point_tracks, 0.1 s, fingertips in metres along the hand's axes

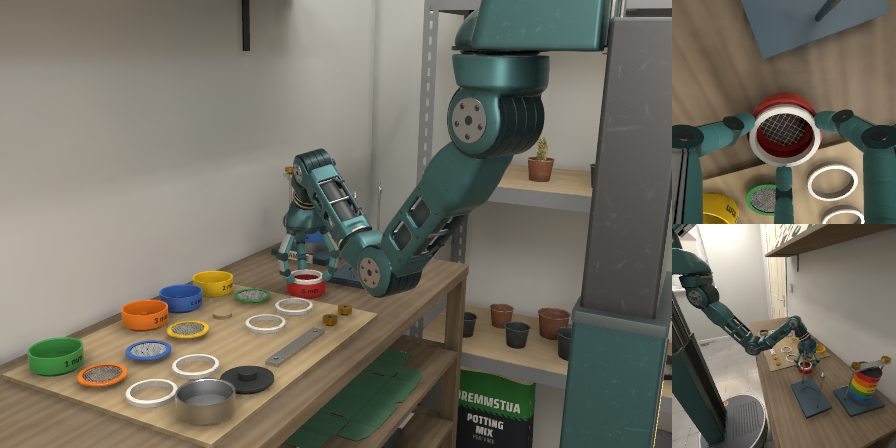R -62 100 1467, -1 97 25, 23 24 -94, 68, tips 0 -41 152, 37 21 152, -37 21 152. Base. Camera 509, 2 -97 -25
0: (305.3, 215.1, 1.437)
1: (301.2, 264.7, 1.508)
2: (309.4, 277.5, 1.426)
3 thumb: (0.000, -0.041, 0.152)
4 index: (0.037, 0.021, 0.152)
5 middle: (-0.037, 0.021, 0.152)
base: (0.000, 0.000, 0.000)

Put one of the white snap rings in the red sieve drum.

0: (305.3, 215.2, 1.437)
1: (301.9, 265.8, 1.501)
2: (308.7, 276.5, 1.433)
3 thumb: (0.000, -0.040, 0.152)
4 index: (0.035, 0.020, 0.152)
5 middle: (-0.035, 0.020, 0.152)
